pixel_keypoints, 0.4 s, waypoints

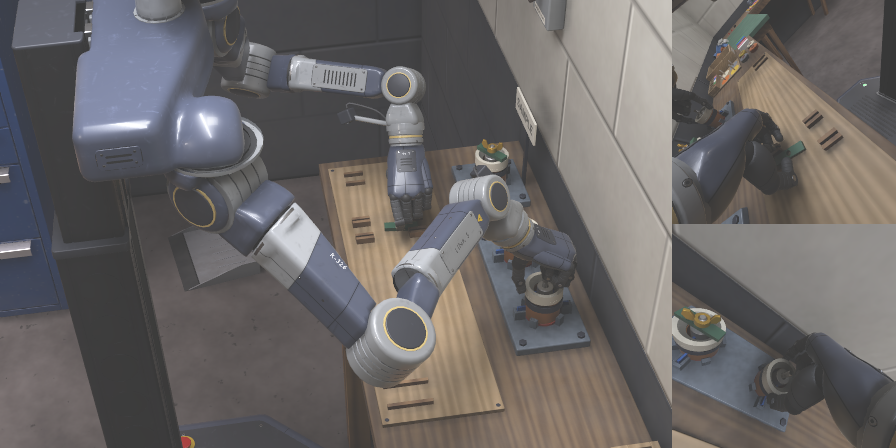R 329 93 1768, 6 74 67, 99 -14 7, 37, tips 16 11 124, 15 82 126, 6 45 63, -10 43 56, -22 42 51. L 113 -7 1986, 5 77 64, -1 -64 77, 16, tips 17 -25 106, 17 -68 107, 6 -44 74, -10 -40 66, -22 -39 60. Base. Camera 1299, -5 -76 -64

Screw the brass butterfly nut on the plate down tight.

R711496492685585492725577493t500494500i501507500m500499505r500498504l500498504 L562426507562497505563513508t500498500i500501500m499500500r501500500l500500499 B500500500
